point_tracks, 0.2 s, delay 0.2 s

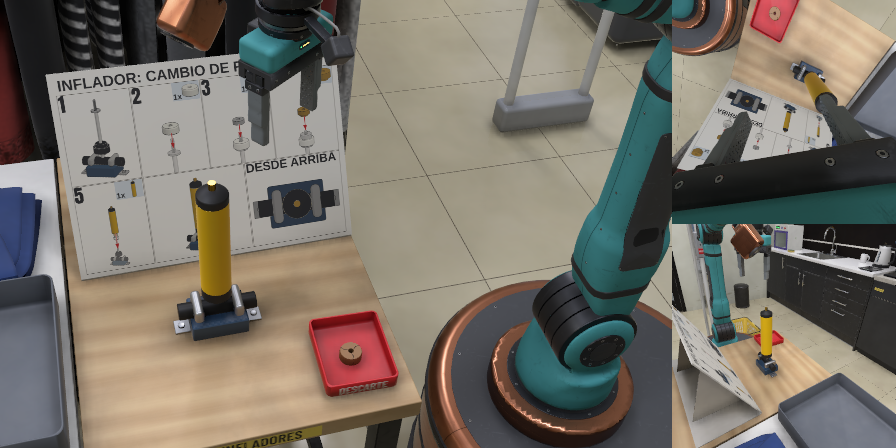R -60 -128 1020, -6 73 68, -59 52 -61, 80. Camera 1742, 6 -73 -69
0: (286.5, 24.9, 0.938)
1: (310.0, 96.3, 1.050)
2: (256.6, 134.4, 0.989)

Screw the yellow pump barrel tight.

done
